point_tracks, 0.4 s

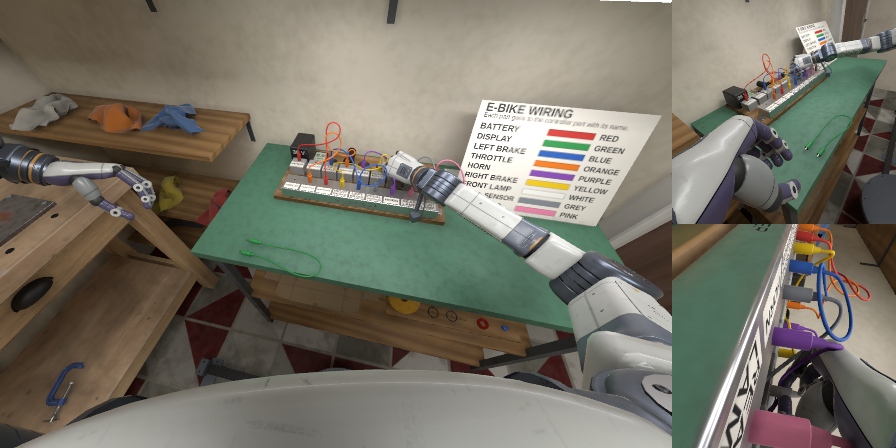R 200 -185 740, 21 -36 91, -92 -38 7, 0, tips 14 35 106, 19 56 109, 7 45 63, -10 43 56, -22 42 50. L -426 -33 480, 46 75 47, -73 62 -29, 24, tips 15 -28 124, 21 -66 125, 4 -66 125, -12 -67 122, -27 -69 109. Base. Camera 538, 0 -61 -79
0: (396.8, 172.7, 0.631)
1: (398.4, 168.0, 0.739)
2: (392.5, 165.8, 0.741)
3: (0.014, 0.035, 0.106)
4: (0.019, 0.056, 0.109)
5: (0.007, 0.045, 0.063)
6: (-0.010, 0.043, 0.056)
7: (-0.022, 0.042, 0.050)
10: (80.2, 157.6, 0.423)
11: (125.6, 213.9, 0.473)
12: (145.8, 201.6, 0.486)
13: (0.015, -0.028, 0.124)
14: (0.021, -0.066, 0.125)
15: (0.004, -0.066, 0.125)
16: (-0.012, -0.067, 0.122)
17: (-0.027, -0.069, 0.109)
base: (0.000, 0.000, 0.000)

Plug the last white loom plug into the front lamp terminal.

0: (397.4, 171.6, 0.627)
1: (398.7, 167.0, 0.735)
2: (393.0, 164.8, 0.736)
3: (0.020, 0.055, 0.093)
4: (0.024, 0.036, 0.095)
6: (-0.010, 0.044, 0.056)
10: (80.5, 157.6, 0.424)
11: (125.9, 213.7, 0.474)
12: (145.8, 201.6, 0.486)
